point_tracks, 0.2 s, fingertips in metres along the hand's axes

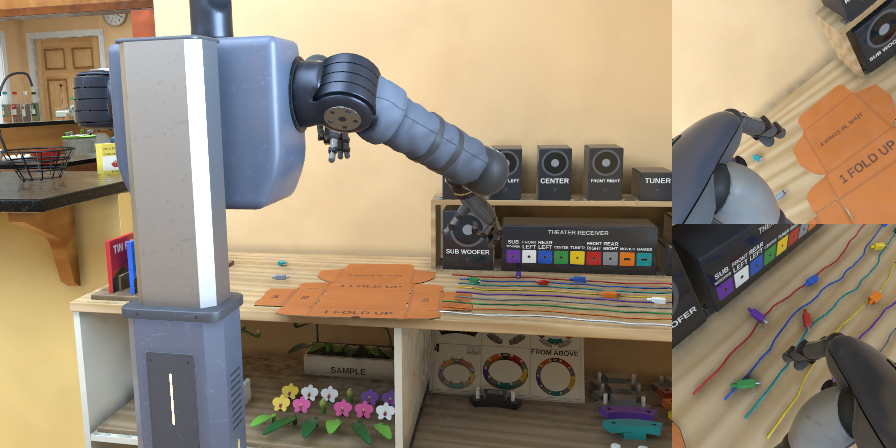R 333 31 1774, -24 81 53, 97 22 11, 96, tips 15 -12 123, 24 105 124, 6 106 125, -10 40 66, -22 39 60. L 5 -163 1696, 3 98 17, -25 17 -95, 96, tips 15 12 123, 24 -105 124, 6 -106 125, -10 -40 66, -22 -39 60. Base. Camera 479, -3 -98 -17
0: (485.0, 195.2, 1.710)
1: (445.9, 230.1, 1.767)
2: (489.9, 240.3, 1.780)
3 thumb: (0.015, -0.012, 0.123)
4 index: (0.024, 0.105, 0.124)
5 middle: (0.006, 0.106, 0.125)
6 ring: (-0.010, 0.040, 0.066)
7 little: (-0.022, 0.039, 0.060)
10: (335.7, 103.9, 1.676)
11: (330.8, 156.7, 1.641)
12: (342.7, 152.8, 1.752)
13 thumb: (0.015, 0.012, 0.123)
14 index: (0.024, -0.105, 0.124)
15 middle: (0.006, -0.106, 0.125)
16 ring: (-0.010, -0.040, 0.066)
17 little: (-0.022, -0.039, 0.060)
base: (0.000, 0.000, 0.000)

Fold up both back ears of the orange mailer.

0: (473.4, 195.0, 1.725)
1: (432.6, 228.0, 1.778)
2: (475.8, 243.1, 1.783)
5 middle: (0.005, 0.106, 0.125)
7 little: (-0.021, 0.039, 0.060)
10: (335.8, 103.9, 1.675)
11: (330.9, 156.8, 1.641)
12: (342.8, 152.9, 1.751)
14 index: (0.024, -0.106, 0.124)
15 middle: (0.005, -0.106, 0.125)
17 little: (-0.021, -0.039, 0.060)
